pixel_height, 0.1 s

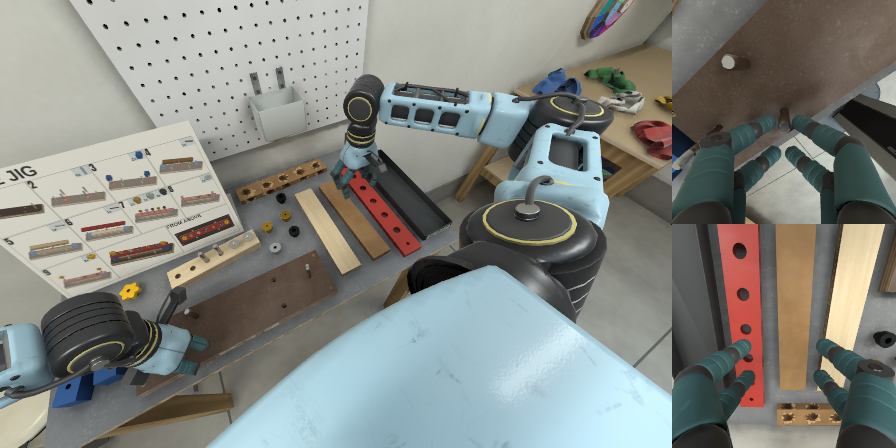R 53 456 442, 0 100 0, -86 0 -51, 63, tips 19 -40 131, 19 40 131, -19 40 131, -19 -39 131. L -279 514 53, 0 100 0, 99 0 -17, 15, tips 19 16 131, 19 -16 131, -19 -10 131, -19 9 131. Base. Camera 577, 0 82 57, 100 0 0

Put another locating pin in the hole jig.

R355183121500500500501t500500500i500500500m500500500r500500500 L184349078500500500509t500505500i500496500m500491500r500510500 B500500500
